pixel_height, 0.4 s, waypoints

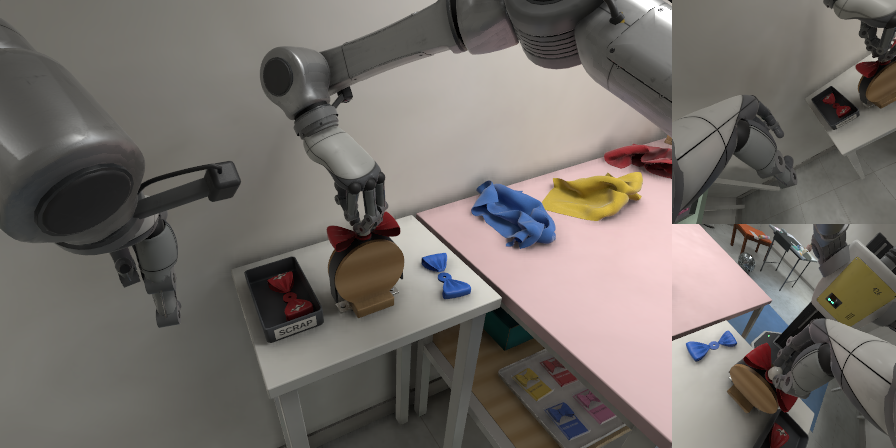R 12 351 522, 1 100 1, 62 0 -78, 6, tips 16 37 134, 26 63 135, 7 55 134, -11 47 60. L -191 284 307, 0 100 0, 42 0 -91, 19, tips 16 -26 122, 17 -75 123, 7 -47 80, -11 -43 71. Base. Camera 520, -4 56 83, 100 7 0

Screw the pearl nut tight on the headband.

R360219169500590501494t500508498i499494498m500499500r500499500 L170295237500501500499t500500500i500500500m500500500r500500500 B500500500
